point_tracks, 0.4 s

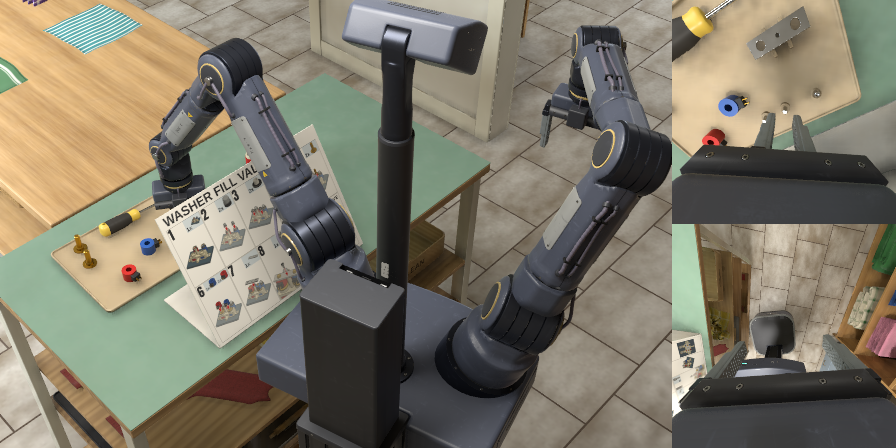R 452 -142 1631, 2 73 68, 86 33 -39, 110. L -337 1 1937, 2 73 68, 98 -14 12, 24. Base. Camera 1383, -2 -73 -68
0: (585.3, 95.0, 1.549)
1: (541.4, 137.8, 1.656)
2: (608.1, 158.4, 1.606)
10: (177.0, 182.6, 1.856)
11: (194.6, 222.1, 1.940)
12: (174.9, 224.9, 1.935)
base: (0.000, 0.000, 0.000)

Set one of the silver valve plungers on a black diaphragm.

0: (585.5, 95.1, 1.549)
1: (541.6, 137.9, 1.655)
2: (608.2, 158.6, 1.605)
10: (178.4, 187.2, 1.864)
11: (195.9, 226.4, 1.948)
12: (176.2, 229.1, 1.943)
